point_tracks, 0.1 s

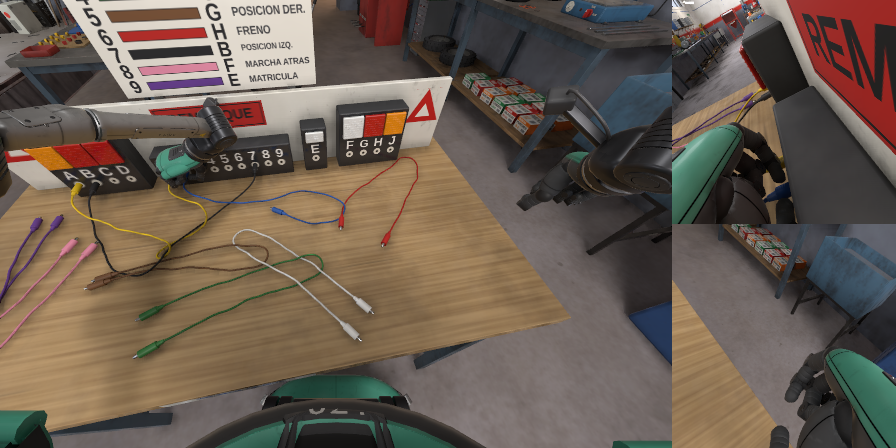R 345 -47 433, -16 44 89, 77 -51 39, 13, tips 17 27 106, 17 67 107, 6 44 74, -9 40 66, -21 39 59. L -389 -112 619, -26 46 85, 95 -5 31, 7, tips 16 -31 105, 18 -61 107, 6 -45 62, -10 -43 55, -22 -42 51. Base. Head 0 46. Camera 453, 0 -61 -79
0: (602.4, 150.1, 0.326)
1: (521.8, 201.3, 0.426)
2: (530.1, 192.8, 0.439)
3: (0.017, 0.027, 0.106)
4: (0.017, 0.067, 0.107)
5: (0.006, 0.044, 0.074)
6: (-0.009, 0.040, 0.066)
7: (-0.021, 0.039, 0.059)
10: (169.2, 145.7, 0.516)
11: (190.6, 179.7, 0.623)
12: (178.6, 179.7, 0.614)
13: (0.016, -0.031, 0.105)
14: (0.018, -0.061, 0.107)
15: (0.006, -0.045, 0.062)
16: (-0.010, -0.043, 0.055)
17: (-0.022, -0.042, 0.051)
base: (0.000, 0.000, 0.000)
head: (0.000, 0.799)

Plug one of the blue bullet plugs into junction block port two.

0: (602.4, 150.0, 0.326)
1: (521.8, 201.2, 0.426)
2: (530.1, 192.8, 0.439)
4: (0.018, 0.067, 0.107)
6: (-0.010, 0.040, 0.066)
10: (168.7, 145.1, 0.513)
11: (190.3, 179.4, 0.620)
12: (178.2, 179.4, 0.611)
13: (0.016, -0.032, 0.105)
14: (0.018, -0.061, 0.108)
17: (-0.022, -0.041, 0.051)
